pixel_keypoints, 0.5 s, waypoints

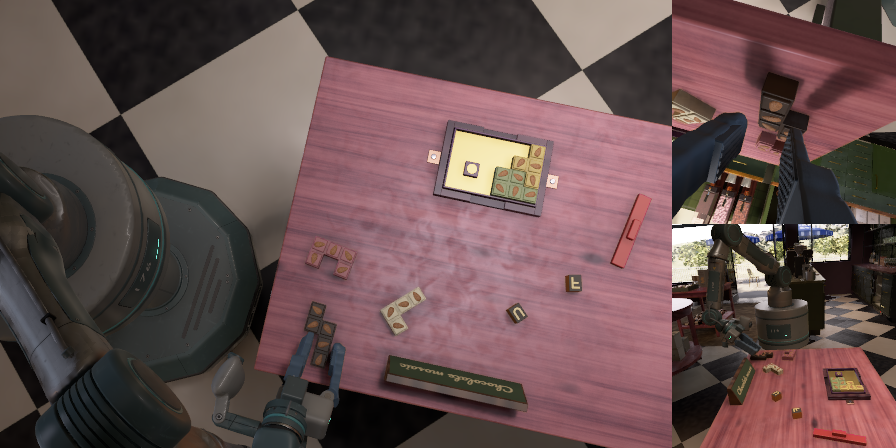R -38 191 1213, 23 -63 74, -96 -27 7, 33. Base. Camera 1272, -1 -17 -99

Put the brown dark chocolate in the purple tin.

R458764512494681511463668511 B500500500
